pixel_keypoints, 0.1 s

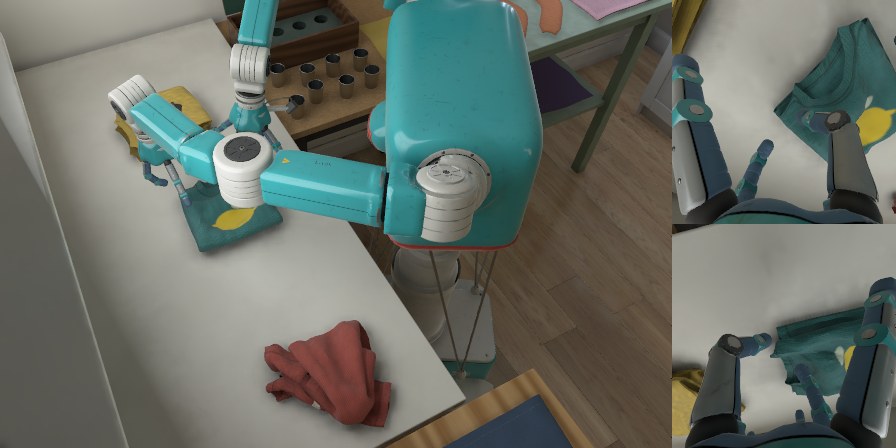R -186 -158 1324, -10 71 70, -49 58 -65, 40, tips 0 -27 123, 96 0 108, 0 27 123, -95 0 110. L -335 -101 1274, 14 58 80, 89 -43 16, 40, tips 0 27 123, 96 0 108, 0 -26 123, -96 0 109. Base. Camera 1799, 1 -61 -79

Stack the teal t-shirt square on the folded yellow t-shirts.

R415325502423384502404406499t500499500i499500500m500501500r498500498 L319371503355423500329438504t500500500i500500500m500499500r500500500 B500500500
